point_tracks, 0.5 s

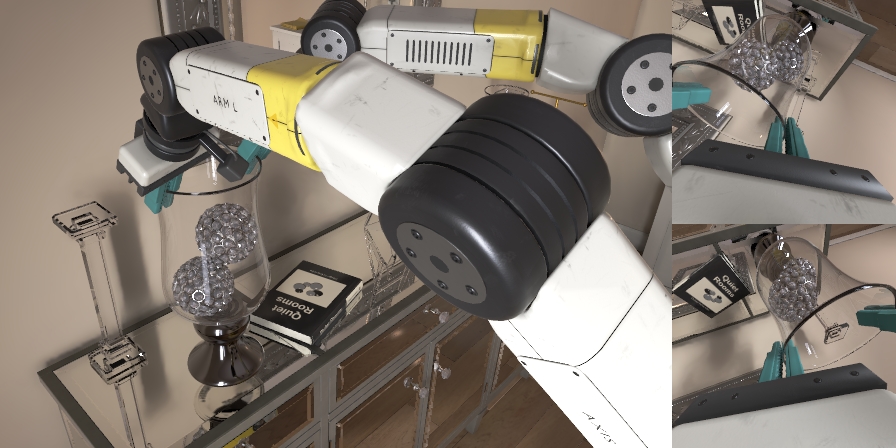R -139 -90 874, -53 53 66, -67 21 -71, 8. L -237 -34 779, -35 44 82, -65 52 -56, 7. Camera 747, 1 -86 -50
0: (280.5, 110.9, 0.795)
1: (249.9, 162.1, 0.884)
2: (235.5, 164.7, 0.864)
10: (168.9, 149.2, 0.680)
11: (149.9, 203.1, 0.771)
12: (166.5, 193.0, 0.787)

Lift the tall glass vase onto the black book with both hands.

0: (281.2, 104.8, 0.792)
1: (247.0, 157.5, 0.876)
2: (236.7, 159.2, 0.861)
10: (168.2, 143.5, 0.676)
11: (152.1, 196.2, 0.770)
12: (164.7, 188.6, 0.782)
